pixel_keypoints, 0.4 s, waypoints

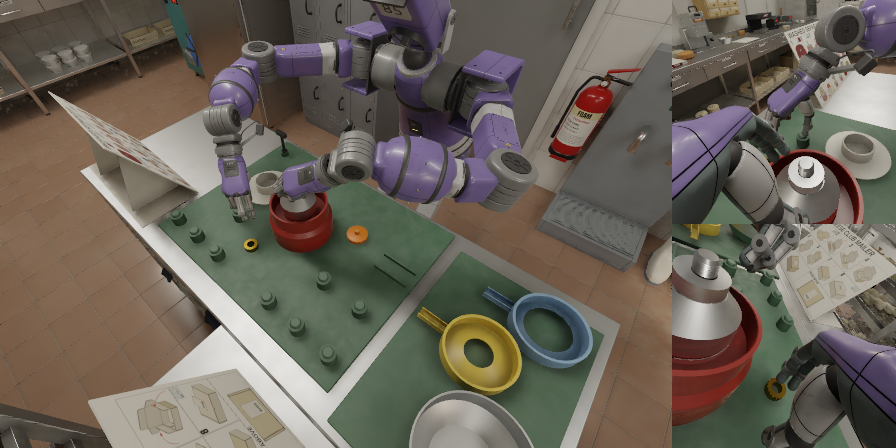R -230 -47 859, 4 64 77, 16 75 -64, 50, tips 15 14 124, 24 79 126, 6 79 125, -10 40 66. L -80 -82 766, -5 22 97, 99 -9 7, 63, tips 15 -8 124, 24 -85 125, 7 -85 125, -10 -40 66. Base. Camera 1585, -4 -64 -77

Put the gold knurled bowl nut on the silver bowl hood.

R398465486410495490412530485t500500500i500500500m500500500r500500500 L482460480487450488456463473t500500500i500500500m500500500r500500500 B500500500
